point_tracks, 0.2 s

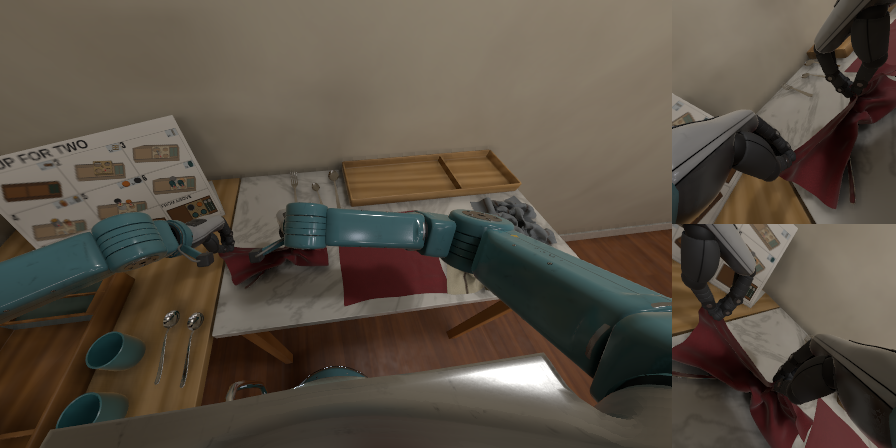R -115 46 556, -10 61 78, -33 -76 55, 0, tips 14 46 122, 20 54 125, 5 53 124. L -262 60 540, 7 60 79, -4 80 -60, 0, tips 13 -49 120, 21 -50 124, 4 -53 124. Base. Camera 1403, 0 -61 -79
0: (285.3, 209.5, 0.462)
1: (289.5, 244.7, 0.550)
2: (287.8, 238.2, 0.562)
3: (0.014, 0.046, 0.122)
4: (0.020, 0.054, 0.125)
5: (0.005, 0.053, 0.124)
10: (199.1, 216.8, 0.444)
11: (225.0, 251.6, 0.534)
12: (227.8, 244.4, 0.546)
13: (0.013, -0.049, 0.120)
14: (0.021, -0.050, 0.124)
15: (0.004, -0.053, 0.124)
base: (0.000, 0.000, 0.000)

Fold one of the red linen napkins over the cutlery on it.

0: (285.2, 213.0, 0.452)
1: (289.5, 248.3, 0.541)
2: (287.8, 241.6, 0.552)
3: (0.019, 0.072, 0.108)
4: (0.019, 0.033, 0.115)
5: (0.005, 0.043, 0.119)
10: (197.4, 221.6, 0.436)
11: (224.1, 256.2, 0.525)
12: (226.9, 248.8, 0.537)
13: (0.019, -0.071, 0.108)
14: (0.019, -0.033, 0.115)
15: (0.005, -0.046, 0.120)
